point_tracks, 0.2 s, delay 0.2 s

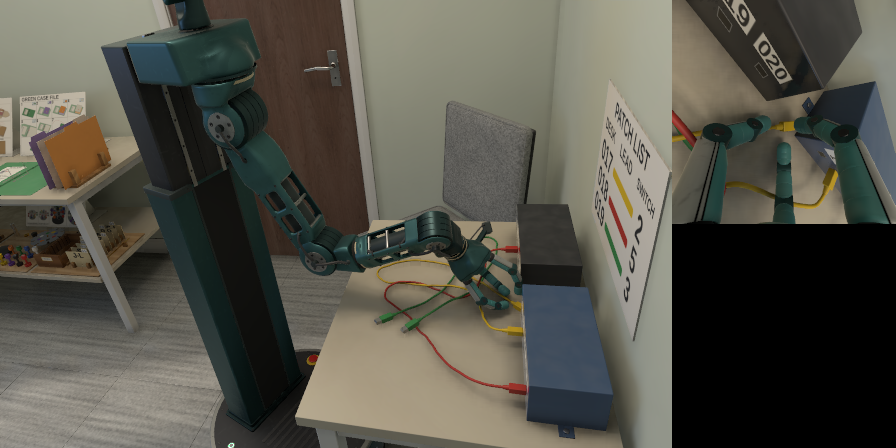R 370 151 1055, 75 65 9, -3 17 -98, 32, tips 0 -27 153, 20 11 152, -20 12 152. Base. Camera 744, -14 -85 -50
0: (466.1, 257.4, 1.044)
1: (503.1, 289.6, 1.081)
2: (510.7, 297.1, 1.030)
3: (0.000, -0.027, 0.153)
4: (0.020, 0.011, 0.152)
5: (-0.020, 0.012, 0.152)
base: (0.000, 0.000, 0.000)

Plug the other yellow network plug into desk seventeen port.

0: (471.1, 250.1, 1.048)
1: (508.6, 287.6, 1.070)
2: (511.1, 295.2, 1.022)
3: (0.000, -0.024, 0.152)
